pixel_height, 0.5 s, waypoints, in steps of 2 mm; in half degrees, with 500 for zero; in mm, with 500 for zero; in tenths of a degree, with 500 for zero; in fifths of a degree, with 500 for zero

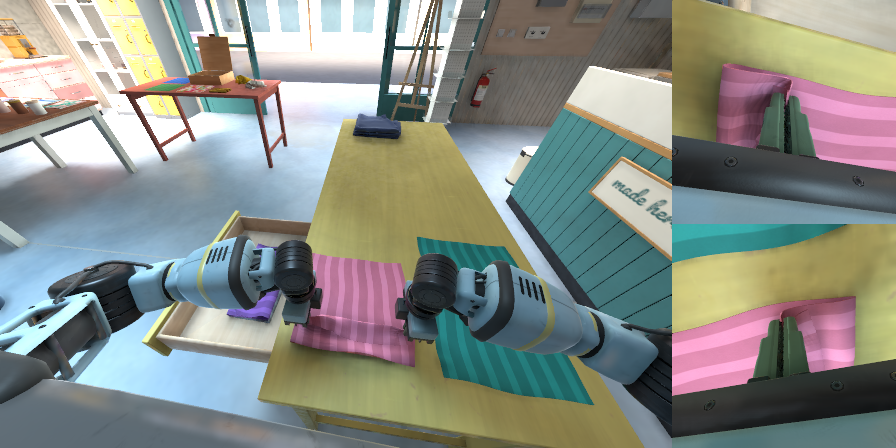R 171 543 218, 0 100 0, -13 0 -99, 3. L -75 543 250, 1 100 0, 12 0 99, 3. Base. Head 9 43. Camera 1368, 0 68 73, 100 0 0

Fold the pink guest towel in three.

R407327412500500501519 L305314412500500500519 B500500500
